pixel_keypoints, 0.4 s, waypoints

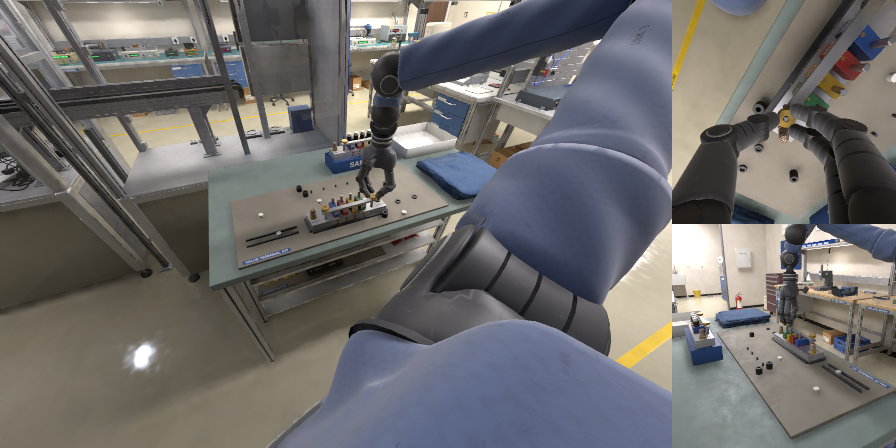R 134 -111 801, 0 72 70, -82 -40 42, 12, tips 0 -17 176, 15 17 177, -15 17 178. Base. Head -48 44. Camera 586, 0 -72 -70

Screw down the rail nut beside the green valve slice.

R540407501538456501535450501t500501500i500501501m500500499 B500500500 E500500
